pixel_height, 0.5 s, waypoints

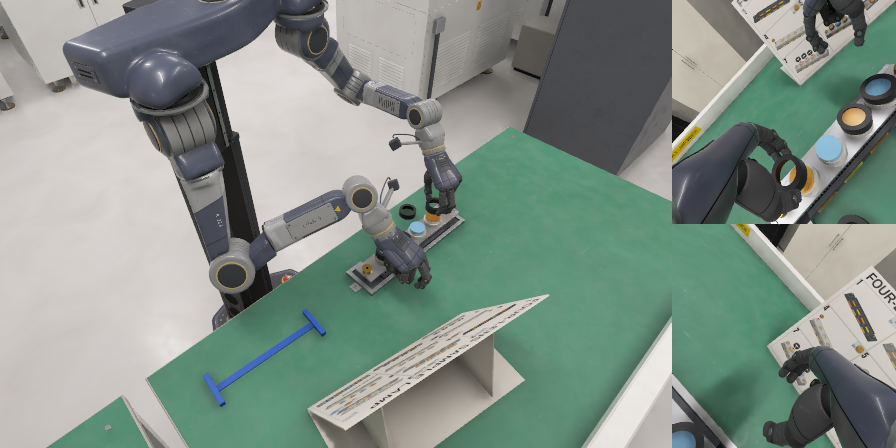R 133 804 610, 0 100 0, 84 0 -55, 59, tips 15 10 125, 23 84 125, 7 84 125, -10 40 66, -21 39 60. L 240 807 846, 0 100 0, -45 0 89, 41, tips 15 -20 124, 24 -75 125, 7 -75 125, -10 -43 56, -22 -42 51. Base. Camera 906, -2 72 69, 100 3 0

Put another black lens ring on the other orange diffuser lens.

R403273102500500500501t500499500i500500500m500500500r500500500l501501499 L433209074500500499485t503467489i498519495m500517495r500500500l500500500 B500500500
